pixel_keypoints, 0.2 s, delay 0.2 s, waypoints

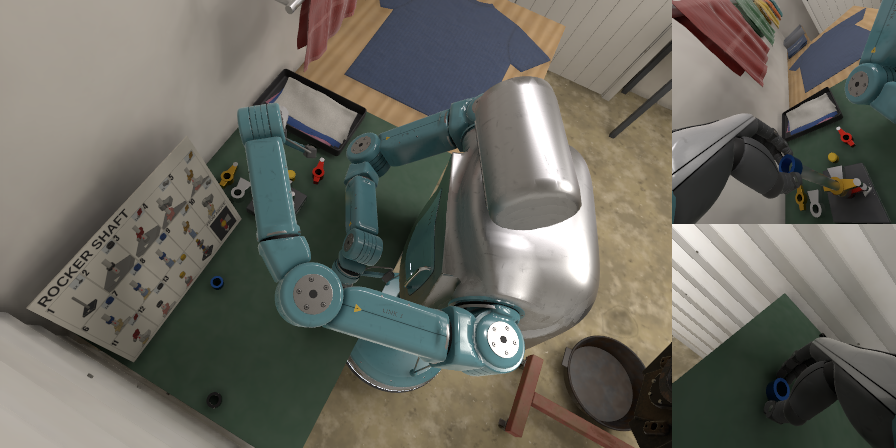R -22 210 1007, -17 39 90, -55 73 -42, 36, tips 15 21 124, 21 72 126, 4 73 125. L -130 -169 884, -16 41 90, -6 90 -43, 23, tips 16 -27 124, 22 -65 125, 4 -64 126. Base. Camera 1012, 11 -43 -90

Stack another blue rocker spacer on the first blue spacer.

R498610500495614498485638502t500503500i500494500m500495500 L442331509439392512440377504t500488497i499507498m500505498 B500500500
